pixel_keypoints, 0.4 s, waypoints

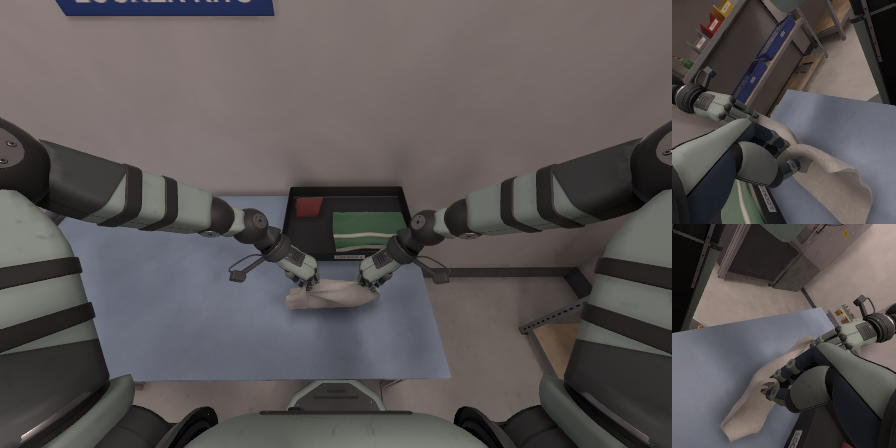R 88 151 542, 0 66 75, -97 19 -18, 2, tips 12 29 105, 19 40 105, 3 46 105, -11 38 102. L -78 147 546, 0 66 75, -97 -19 17, 3, tips 14 -33 103, 18 -50 106, 3 -47 105, -11 -43 102. Base. Head 0 50. Camera 1468, 0 -64 -77

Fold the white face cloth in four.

R544481486538531490533532493t502516494i497490495m501495498r500500500 L460478486463528490470530493t500491497i499510497m500504499r500500500 B500500500
